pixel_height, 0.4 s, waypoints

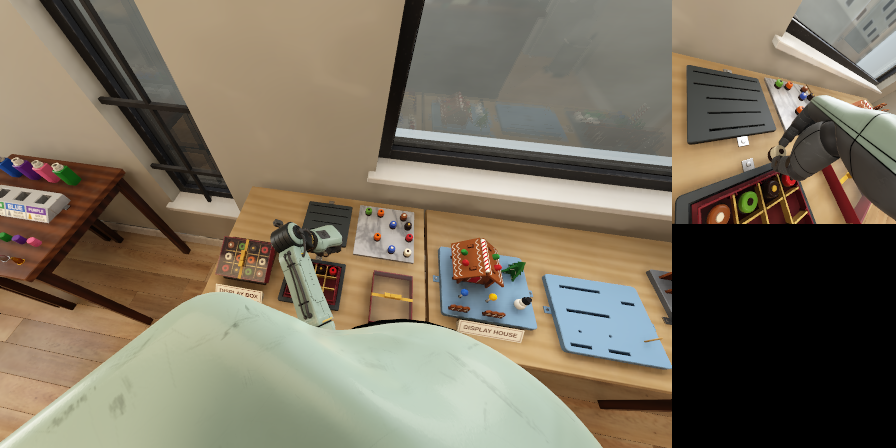R -36 825 445, 1 100 1, 82 -1 58, 8, tips 19 36 149, 21 75 151, 8 52 81, -14 50 71. Base. Head 44 56. Camera 915, 0 83 56, 100 0 0

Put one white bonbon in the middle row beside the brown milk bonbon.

R302263087499500501492t501508498i501492498m500500501r500500500 B500500500 E499500
